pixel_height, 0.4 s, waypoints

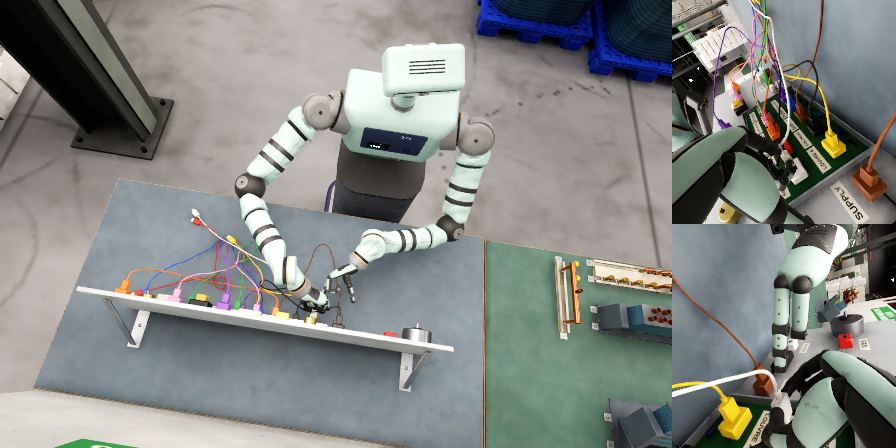R 5 1151 147, -9 87 -49, 99 2 -15, 7, tips 15 26 91, 15 52 92, 5 38 51. L 71 1140 185, -6 34 -94, 100 0 -6, 60, tips 13 10 103, 13 -89 104, 5 -37 62. Base. Camera 1290, 6 93 35, 100 -6 0

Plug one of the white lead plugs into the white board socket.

R313315139500500501493t501512494i502488494m500499500 L336298150500500500501t500500501i500500500m500500499 B500500500
